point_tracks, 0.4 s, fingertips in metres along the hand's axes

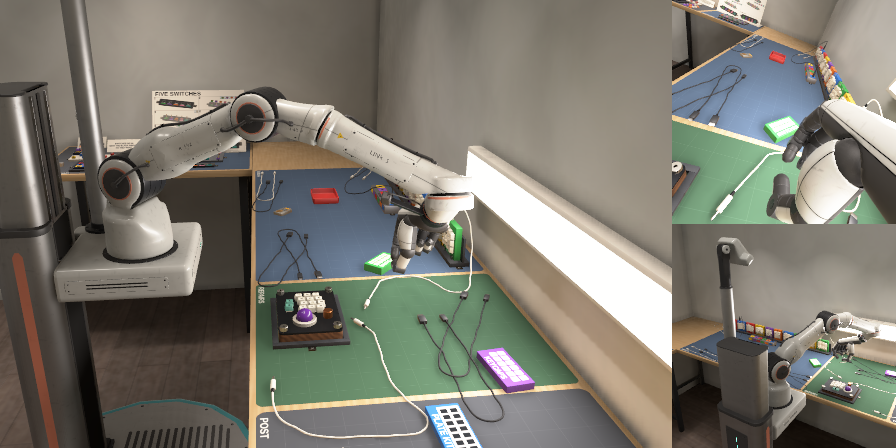R 136 94 1392, -28 85 44, 5 -44 89, 8, tips 24 46 155, 25 89 157, 9 62 105, -14 57 94, -31 55 84. Base. Camera 659, 1 -94 -35
0: (411.0, 219.3, 1.339)
1: (393.9, 266.6, 1.380)
2: (393.5, 260.5, 1.405)
3 thumb: (0.024, 0.046, 0.155)
4 index: (0.025, 0.089, 0.157)
5 middle: (0.009, 0.062, 0.105)
6 ring: (-0.014, 0.057, 0.094)
7 little: (-0.031, 0.055, 0.084)
base: (0.000, 0.000, 0.000)

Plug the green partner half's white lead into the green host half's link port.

0: (408.2, 219.8, 1.346)
1: (394.6, 269.7, 1.374)
2: (390.8, 264.0, 1.399)
4 index: (0.025, 0.088, 0.157)
5 middle: (0.009, 0.062, 0.106)
6 ring: (-0.014, 0.058, 0.093)
7 little: (-0.030, 0.055, 0.084)
